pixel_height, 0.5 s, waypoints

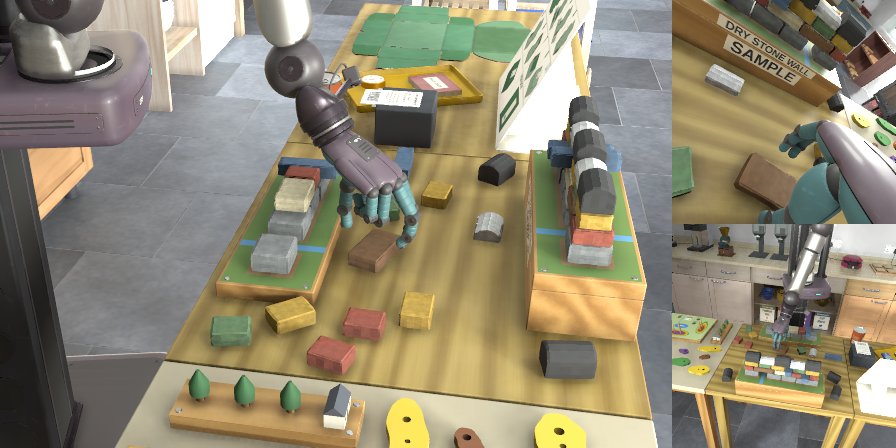R 54 582 1013, 0 100 0, 87 0 -50, 71, tips 15 4 124, 24 89 125, 7 90 125, -10 40 66, -21 39 60. Base. Camera 627, 0 49 87, 100 0 0

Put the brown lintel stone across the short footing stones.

R374245017500499500482t500509500i500490500m500490500r500500500l501500500
